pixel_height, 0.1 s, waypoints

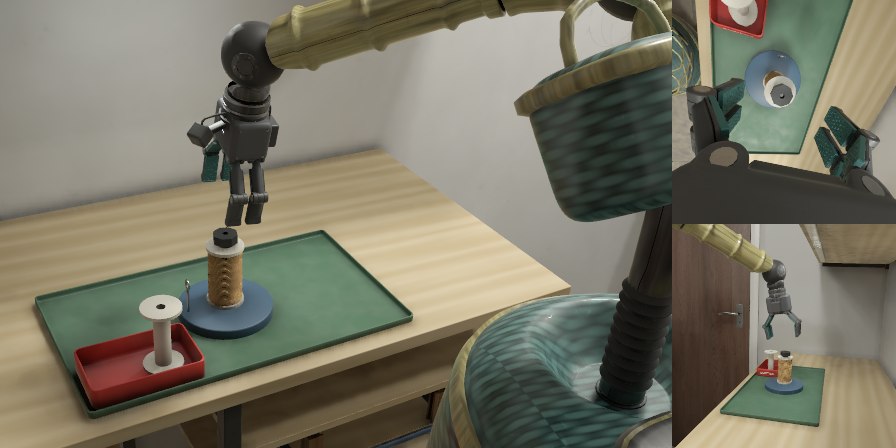R -120 595 1118, -15 98 12, -42 -17 89, 98. Camera 805, 3 49 87, 100 -6 0

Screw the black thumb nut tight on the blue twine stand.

R235181240510496511504
